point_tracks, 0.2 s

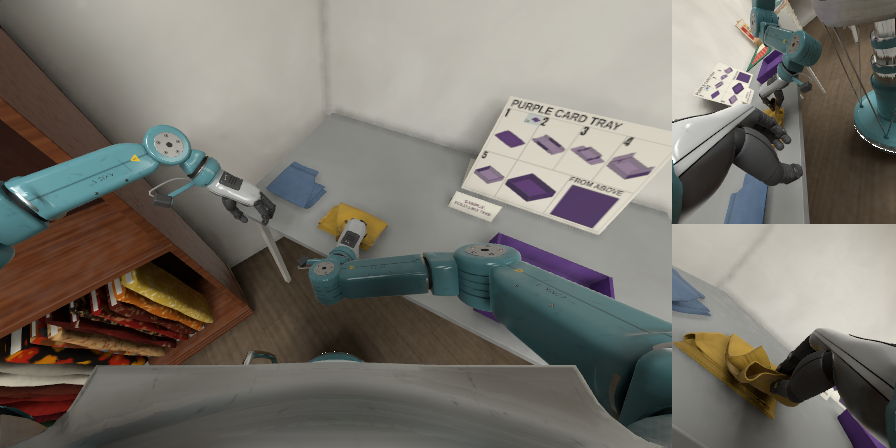R 61 31 639, 25 9 96, 39 -92 -2, 0, tips 14 34 124, 20 49 125, 5 48 126. L -203 -12 555, 0 57 82, -100 -3 2, 35, tips 15 -22 125, 21 -72 126, 4 -72 125. Base. Head 0 55. Camera 601, 0 -57 -82
0: (347.9, 231.7, 0.524)
1: (354.9, 236.9, 0.640)
2: (357.7, 230.5, 0.639)
3: (0.014, 0.034, 0.124)
4: (0.020, 0.049, 0.125)
5: (0.005, 0.048, 0.126)
10: (235.5, 183.1, 0.457)
11: (242.2, 217.7, 0.555)
12: (264.2, 218.3, 0.554)
13: (0.015, -0.022, 0.125)
14: (0.021, -0.072, 0.126)
15: (0.004, -0.072, 0.125)
base: (0.000, 0.000, 0.000)
head: (0.000, 0.961)

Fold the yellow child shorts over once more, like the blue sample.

0: (344.4, 240.4, 0.530)
1: (353.2, 241.1, 0.646)
2: (355.9, 234.7, 0.644)
3: (0.018, 0.059, 0.115)
4: (0.019, 0.033, 0.118)
5: (0.005, 0.038, 0.121)
10: (235.4, 183.1, 0.456)
11: (242.2, 217.7, 0.555)
12: (264.2, 218.2, 0.554)
